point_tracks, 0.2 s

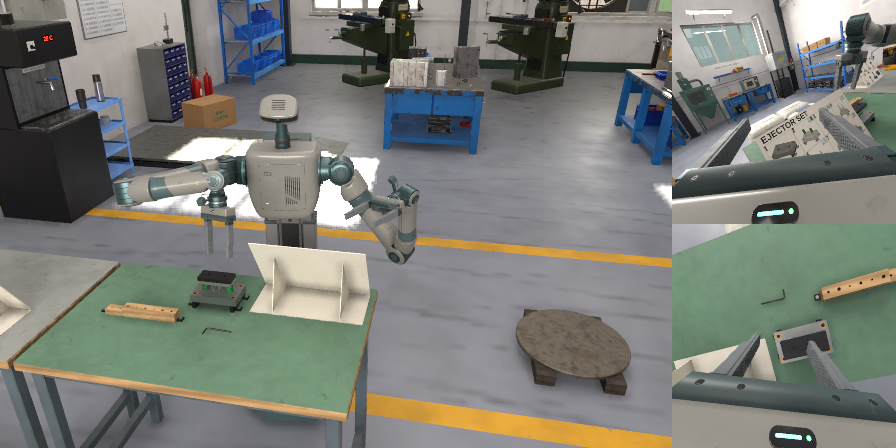R -413 100 1898, -1 98 20, -82 -12 57, 87. L 89 -16 1902, -72 37 -59, -68 -20 71, 128. Base. Camera 2002, -1 -90 -44
0: (217.3, 218.0, 1.874)
1: (229.3, 253.6, 1.868)
2: (208.3, 249.0, 1.929)
10: (382.8, 206.6, 1.972)
11: (345.8, 214.5, 1.954)
12: (375.3, 222.6, 1.849)
base: (0.000, 0.000, 0.000)

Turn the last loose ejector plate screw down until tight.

0: (215.9, 211.7, 1.861)
1: (231.3, 246.4, 1.856)
2: (204.3, 245.2, 1.896)
10: (382.8, 206.7, 1.972)
11: (345.7, 214.6, 1.954)
12: (375.3, 222.7, 1.849)
